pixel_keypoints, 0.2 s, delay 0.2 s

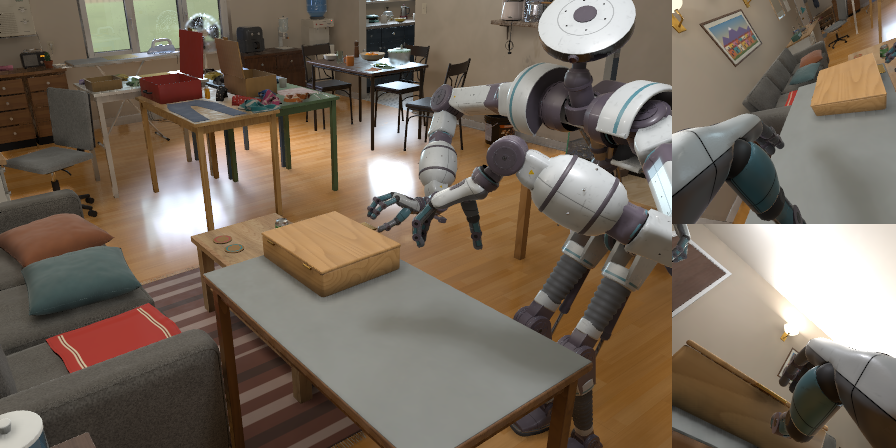R 147 -10 2089, -78 61 -16, -45 -71 -54, 44, tips 21 26 153, 30 90 155, 6 90 155. L 271 38 1435, 2 92 38, 97 8 -25, 112, tips 21 8 153, 30 -124 155, 6 -124 154. Base. Camera 915, -3 -92 -40

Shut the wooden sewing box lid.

R569459506548501507539478504t500497500i500503500m500503500 L614452500637526501585518499t500500500i500500500m500500500
